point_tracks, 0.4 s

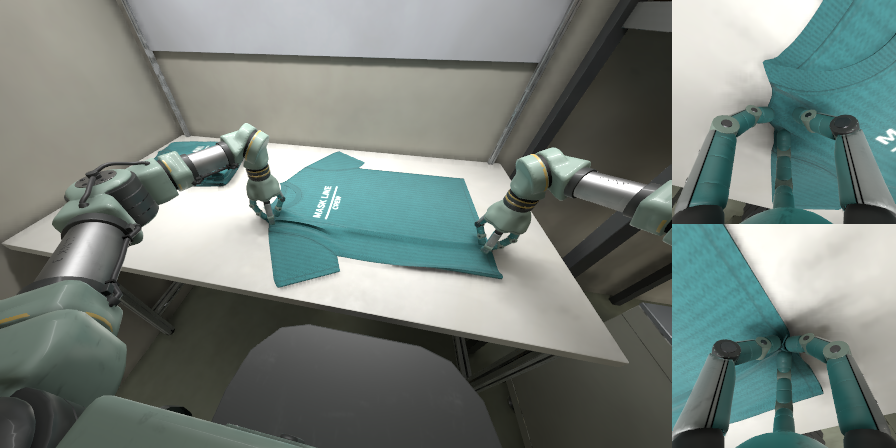R 420 61 625, 0 71 70, 33 66 -67, 8, tips 0 -13 143, 9 6 143, -10 6 143. L -205 -24 709, 0 71 70, 65 -53 54, 25, tips 0 20 147, 18 -11 147, -17 -10 147. Base. Camera 492, 0 -72 -70
0: (508.9, 212.9, 0.540)
1: (481.6, 241.3, 0.634)
2: (489.5, 248.7, 0.615)
3: (0.000, -0.013, 0.143)
4: (0.009, 0.006, 0.143)
5: (-0.010, 0.006, 0.143)
10: (261.3, 183.6, 0.625)
11: (275.8, 211.8, 0.721)
12: (264.4, 219.1, 0.697)
13: (0.000, 0.020, 0.147)
14: (0.018, -0.011, 0.147)
15: (-0.017, -0.010, 0.147)
base: (0.000, 0.000, 0.000)

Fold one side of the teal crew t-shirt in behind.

0: (507.7, 214.1, 0.544)
1: (482.0, 243.3, 0.635)
2: (487.6, 248.5, 0.621)
3: (0.000, -0.009, 0.143)
4: (0.004, 0.002, 0.141)
5: (-0.005, 0.003, 0.141)
10: (262.0, 184.9, 0.628)
11: (273.0, 214.8, 0.717)
12: (267.9, 218.1, 0.706)
13: (0.000, 0.007, 0.141)
14: (0.002, -0.001, 0.138)
15: (-0.002, -0.002, 0.139)
